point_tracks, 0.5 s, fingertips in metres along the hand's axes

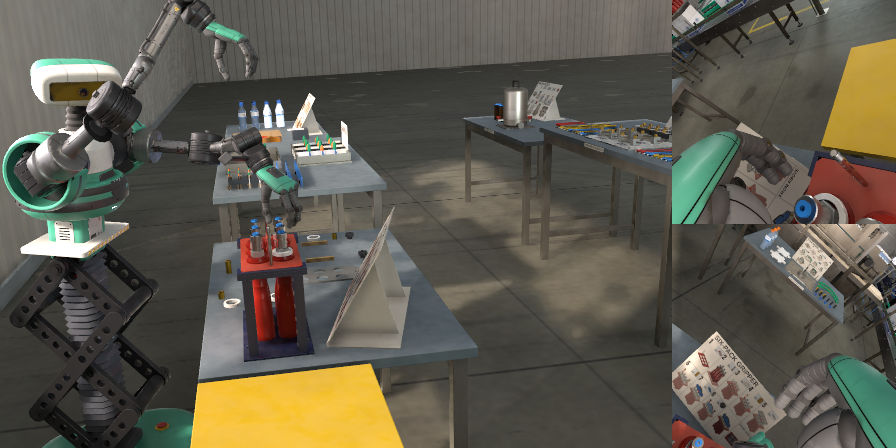R -251 -383 1737, 12 95 28, 98 -15 10, 38, tips 15 20 124, 21 74 125, 4 73 125, -13 74 122, -28 76 109. L -142 -10 1723, 5 96 28, -81 -12 57, 58, tips 15 -10 125, 24 -83 126, 6 -84 125, -10 -41 66, -22 -39 60. Base. Camera 799, -5 -96 -28
0: (229.0, 24.3, 1.704)
1: (225.2, 74.4, 1.734)
2: (248.0, 71.4, 1.740)
3 thumb: (0.015, 0.020, 0.124)
4 index: (0.021, 0.074, 0.125)
5 middle: (0.004, 0.073, 0.125)
6 ring: (-0.013, 0.074, 0.122)
7 little: (-0.028, 0.076, 0.109)
10: (275.3, 172.8, 1.689)
11: (267.3, 217.3, 1.746)
12: (291.0, 221.0, 1.701)
13 thumb: (0.015, -0.010, 0.125)
14 index: (0.024, -0.083, 0.126)
15 middle: (0.006, -0.084, 0.125)
16 ring: (-0.010, -0.041, 0.066)
17 little: (-0.022, -0.039, 0.060)
base: (0.000, 0.000, 0.000)

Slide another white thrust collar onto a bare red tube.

0: (229.1, 24.3, 1.704)
1: (225.3, 74.4, 1.734)
2: (248.1, 71.5, 1.740)
4 index: (0.021, 0.073, 0.125)
6 ring: (-0.012, 0.073, 0.122)
7 little: (-0.027, 0.076, 0.109)
10: (275.4, 172.6, 1.688)
11: (267.4, 217.2, 1.744)
12: (291.1, 220.9, 1.700)
13 thumb: (0.015, -0.011, 0.125)
14 index: (0.024, -0.084, 0.126)
15 middle: (0.006, -0.083, 0.125)
17 little: (-0.021, -0.039, 0.060)
